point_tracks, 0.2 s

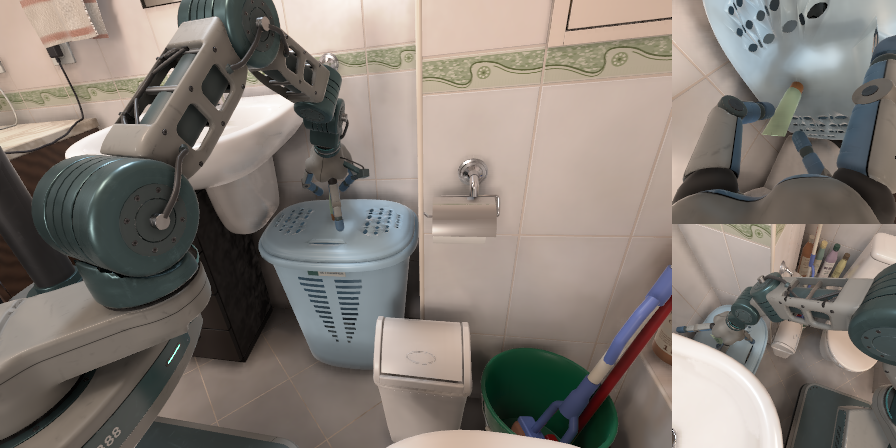R -13 -93 948, 4 48 88, -98 18 -5, 41, tips 0 -30 158, 125 0 138, 0 30 158, -125 0 138. Camera 1016, -13 -86 -50
0: (327.4, 158.2, 0.843)
1: (341.5, 185.2, 0.950)
2: (318.6, 189.3, 0.947)
3: (0.000, -0.030, 0.158)
4: (0.125, 0.000, 0.138)
5: (0.000, 0.030, 0.158)
6: (-0.125, 0.000, 0.138)

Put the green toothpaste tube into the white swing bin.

0: (327.1, 164.2, 0.863)
1: (342.0, 190.1, 0.969)
2: (319.5, 193.7, 0.968)
5: (0.000, 0.031, 0.157)
